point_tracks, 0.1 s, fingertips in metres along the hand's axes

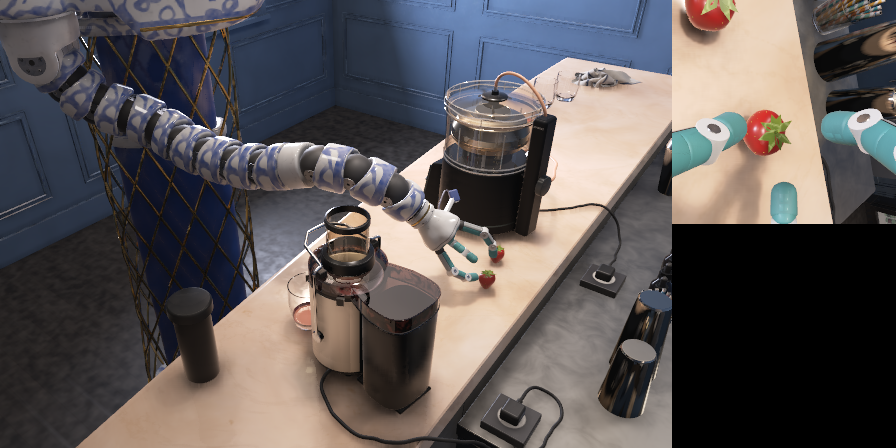R 294 78 1221, 77 60 22, 15 17 -97, 52, tips 0 -34 146, 29 17 147, -29 17 147. Camera 802, -2 -84 -54
0: (434.7, 225.9, 1.194)
1: (470.8, 256.6, 1.256)
2: (483.9, 264.8, 1.186)
3 thumb: (0.000, -0.034, 0.146)
4 index: (0.029, 0.017, 0.147)
5 middle: (-0.029, 0.017, 0.147)

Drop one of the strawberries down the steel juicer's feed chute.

0: (441.8, 238.0, 1.209)
1: (476.7, 268.1, 1.270)
2: (490.3, 276.9, 1.200)
3 thumb: (0.000, -0.034, 0.147)
4 index: (0.030, 0.017, 0.147)
5 middle: (-0.030, 0.017, 0.147)
